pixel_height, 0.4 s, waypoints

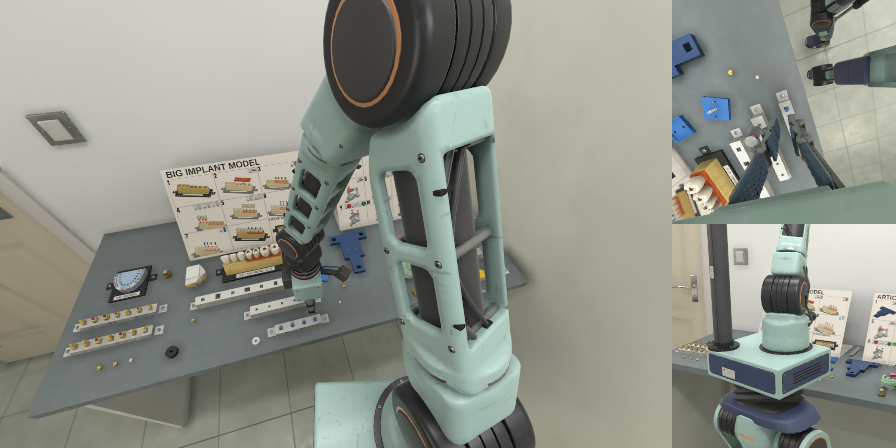R -65 650 304, 0 100 0, 18 1 -98, 17. Base. Camera 742, 0 74 67, 100 0 0

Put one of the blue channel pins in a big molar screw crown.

R313315036500491500500 B500500500
